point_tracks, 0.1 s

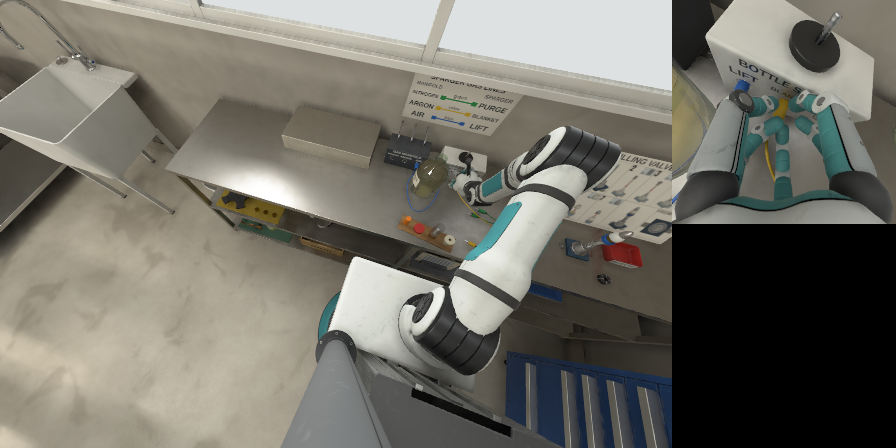R 558 -208 1009, 19 -44 88, 75 64 16, 26, tips 0 -24 147, 22 -7 146, 14 18 146, -12 12 143, -8 -3 138. Base. Camera 909, 0 -40 -92
0: (467.8, 184.5, 0.904)
1: (455.6, 173.3, 1.005)
2: (462.4, 180.2, 1.012)
3: (0.000, -0.024, 0.147)
4: (0.022, -0.007, 0.146)
5: (0.014, 0.018, 0.146)
6: (-0.012, 0.012, 0.143)
7: (-0.008, -0.003, 0.138)
base: (0.000, 0.000, 0.000)

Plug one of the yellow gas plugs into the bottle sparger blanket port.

0: (468.1, 184.6, 0.900)
1: (455.7, 173.1, 1.001)
2: (462.9, 180.4, 1.009)
4: (0.023, -0.008, 0.146)
5: (0.014, 0.019, 0.147)
6: (-0.016, 0.011, 0.141)
7: (-0.020, -0.006, 0.145)
